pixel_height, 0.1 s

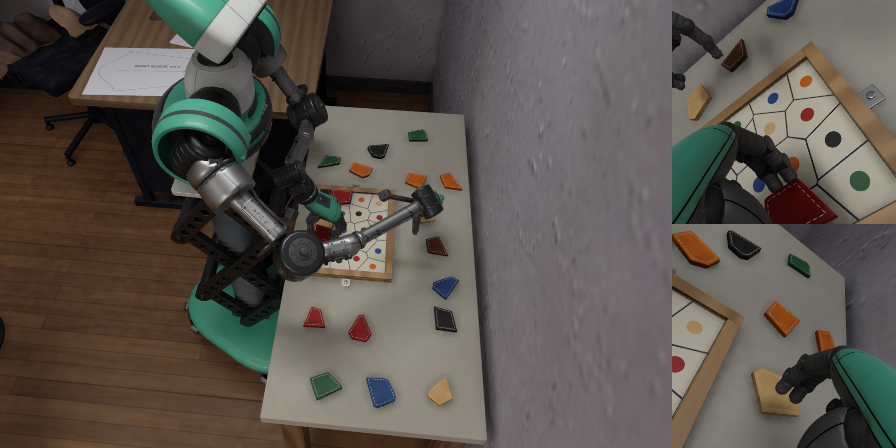R 220 1122 878, 0 100 0, 24 0 97, 66, tips 15 6 124, 24 87 126, 7 87 126, -10 41 66, -21 39 60. L -32 1143 843, -12 99 0, -99 -12 7, 39, tips 15 -18 124, 24 -72 125, 6 -72 125, -10 -42 58, -21 -42 52. Base. Camera 1196, 0 79 61, 100 0 0

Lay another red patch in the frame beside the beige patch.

R417217074500500500501t500500500i500500500m500500500r500500500l500500500 L322233050500500500485t501492499i499503500m500503499r500500500l501501501 B500500500
